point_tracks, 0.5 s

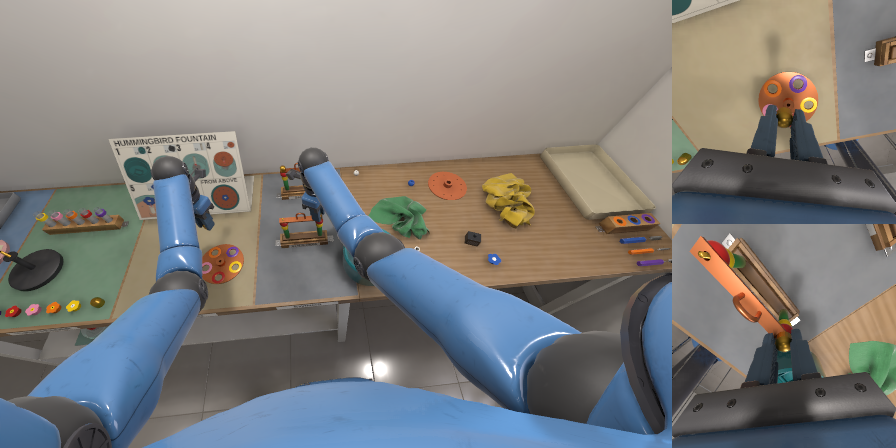R -57 -32 907, 0 56 83, 39 -76 52, 21. L -401 -1 868, 0 56 83, 94 27 -18, 21. Base. Camera 891, 0 -56 -83
0: (314.8, 188.3, 0.808)
1: (314.5, 217.9, 0.896)
2: (319.9, 208.5, 0.917)
10: (187.7, 197.9, 0.769)
11: (210.3, 224.4, 0.865)
12: (198.9, 220.8, 0.872)
base: (0.000, 0.000, 0.000)

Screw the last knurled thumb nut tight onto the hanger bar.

0: (314.8, 187.0, 0.802)
1: (313.7, 218.3, 0.888)
2: (320.7, 206.1, 0.915)
10: (189.5, 197.6, 0.768)
11: (209.0, 223.3, 0.866)
12: (203.4, 221.4, 0.870)
